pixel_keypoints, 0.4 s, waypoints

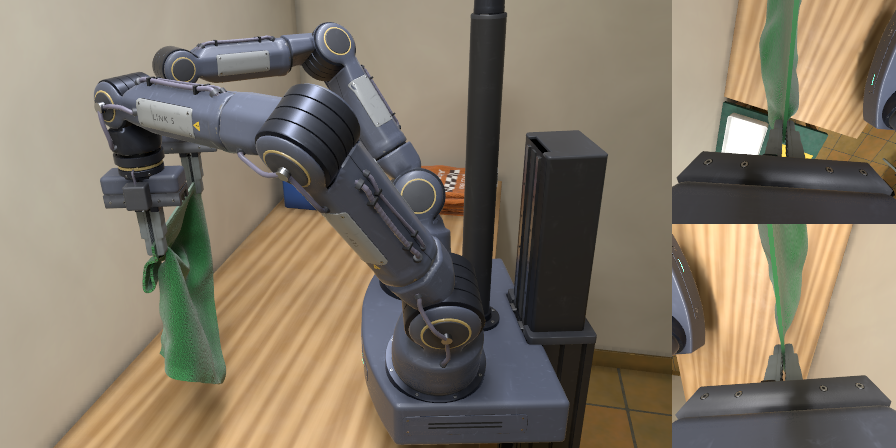R -268 -72 1147, 5 91 42, -100 4 4, 3. L -273 33 917, 5 91 42, 100 -3 -5, 5. Base. Camera 809, -5 -91 -41

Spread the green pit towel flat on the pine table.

R350352501367443501352444501 L307421499327533500314532499
